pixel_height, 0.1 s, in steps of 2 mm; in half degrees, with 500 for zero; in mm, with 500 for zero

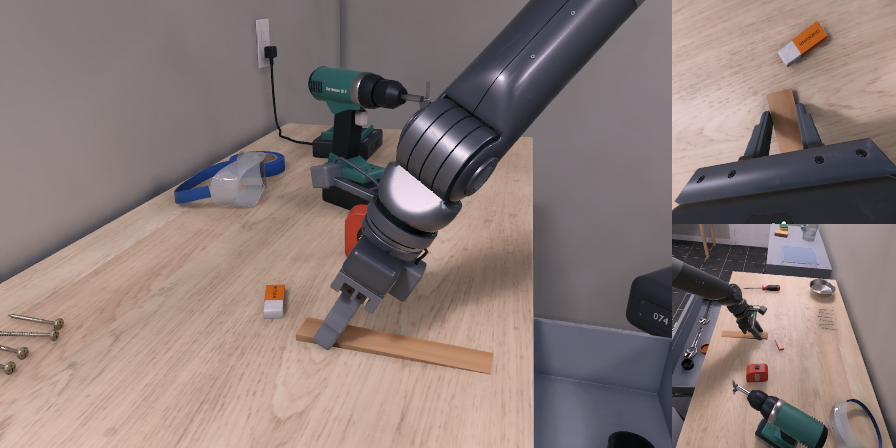R -6 328 527, -46 88 15, 31 0 95, 35. Camera 1244, 0 38 93, 100 1 0

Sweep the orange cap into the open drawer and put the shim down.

R333324458500500500527
